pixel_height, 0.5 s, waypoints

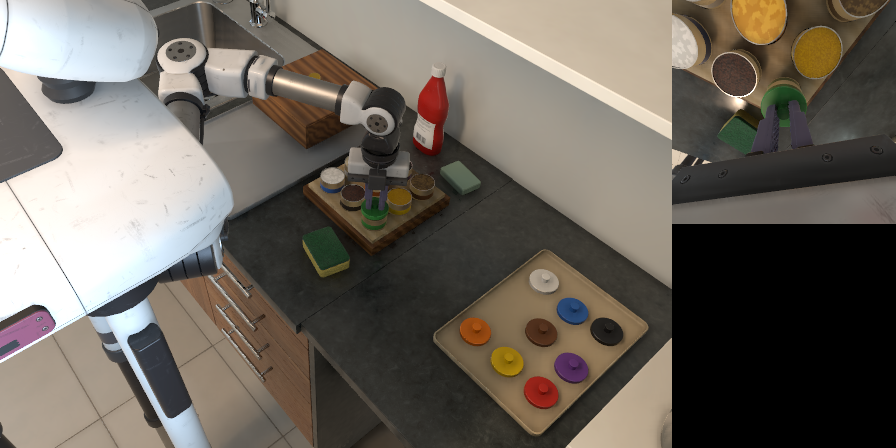R 86 860 825, 0 100 0, 99 0 -11, 14. Base. Camera 951, 1 75 67, 100 -1 0

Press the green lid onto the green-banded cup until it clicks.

R374208073499499500486 B500500500
